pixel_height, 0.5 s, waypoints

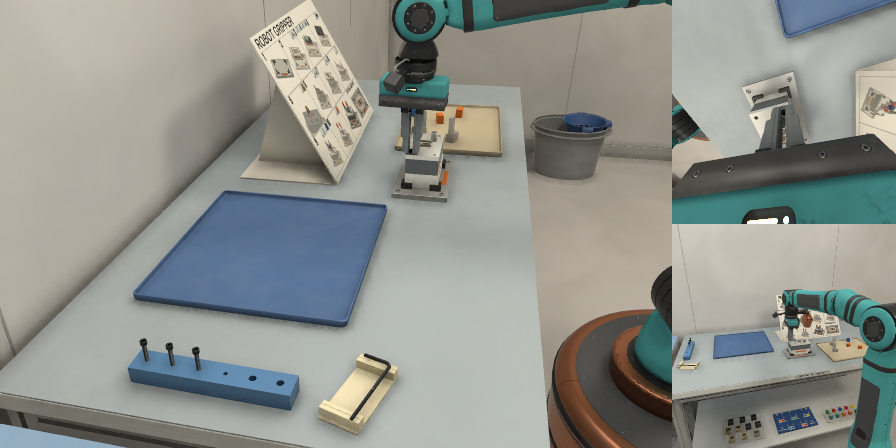R 125 406 1014, -1 100 0, -96 -1 28, 7. Camera 495, -1 48 87, 100 2 0

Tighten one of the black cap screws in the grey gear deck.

R410144089499612500515
